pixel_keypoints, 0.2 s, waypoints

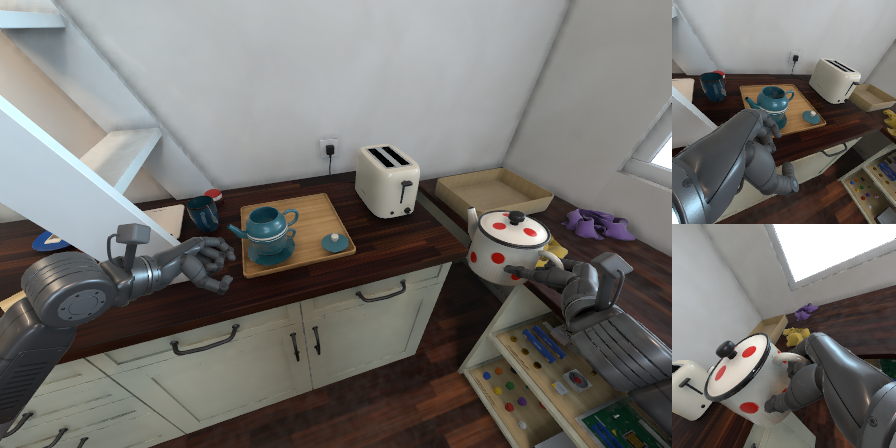R 393 80 514, -27 -18 94, 94 -25 22, 20, tips 15 2 126, 21 42 62, 6 33 89, -12 65 121, -34 78 112. L -196 90 492, 72 43 54, 21 61 -77, 26, tips 16 -19 106, 16 -76 107, 6 -43 74, -10 -40 66, -21 -39 59. Base. Head 0 38. Camera 561, 0 -79 -62

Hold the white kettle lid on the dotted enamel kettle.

R767595497687559500697553493t502507501i500501496m500500500r501497500l500500500 L331532500397579504399557495t500500500i500500500m500500500r500500499l500500500 B502489498
